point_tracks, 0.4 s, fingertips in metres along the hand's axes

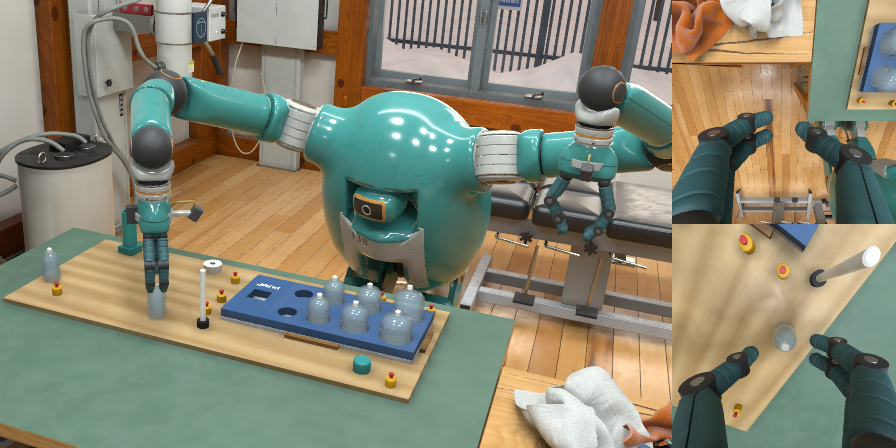R -321 91 1363, -6 93 36, 26 36 -90, 56, tips 0 -37 146, 12 36 147, -12 36 146. L 403 6 1282, -6 93 35, -92 -19 34, 24, tips 0 21 146, 12 -20 147, -12 -20 147. Base. Camera 690, 6 -93 -36
0: (152.9, 210.7, 1.320)
1: (153.9, 265.1, 1.397)
2: (155.9, 283.1, 1.329)
3 thumb: (0.000, -0.037, 0.146)
4 index: (0.012, 0.036, 0.147)
5 middle: (-0.012, 0.036, 0.146)
10: (588.0, 157.8, 1.240)
11: (561.8, 224.3, 1.290)
12: (589.0, 229.4, 1.274)
13 thumb: (0.000, 0.021, 0.146)
14 index: (0.012, -0.020, 0.147)
15 middle: (-0.012, -0.020, 0.147)
base: (0.000, 0.000, 0.000)

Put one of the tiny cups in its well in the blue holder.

0: (154.1, 231.1, 1.333)
1: (154.6, 285.7, 1.402)
2: (156.2, 300.3, 1.350)
3 thumb: (0.000, -0.033, 0.145)
4 index: (0.012, 0.032, 0.147)
5 middle: (-0.012, 0.032, 0.147)
10: (588.0, 157.9, 1.239)
11: (561.6, 224.3, 1.290)
12: (589.1, 229.5, 1.274)
